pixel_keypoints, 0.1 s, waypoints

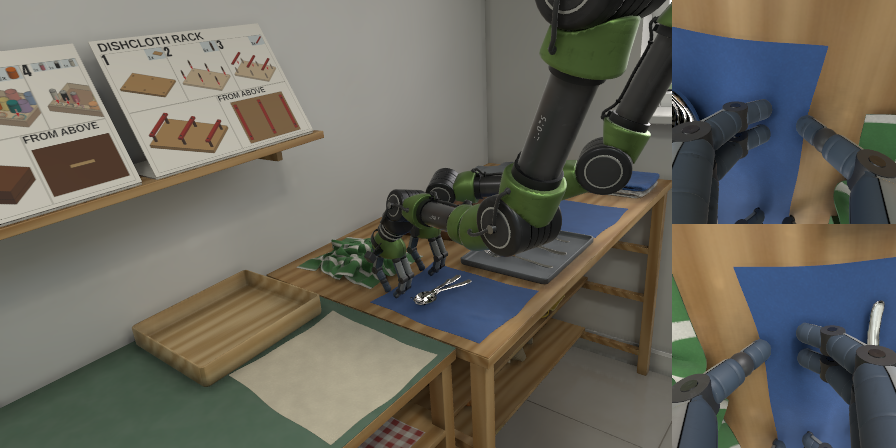R 240 112 1381, 14 93 33, 69 15 -71, 21, tips 0 -19 146, 12 18 147, -12 18 147. L 141 157 1295, 14 93 33, -69 -15 71, 20, tips 0 19 146, 12 -18 147, -12 -18 147. Base. Camera 635, -12 -93 -35

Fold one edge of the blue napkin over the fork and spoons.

R586500501583561503597566499t500500500i500500500m500500500 L551529500551594499561599503t500500500i500500500m500500500 B500500500
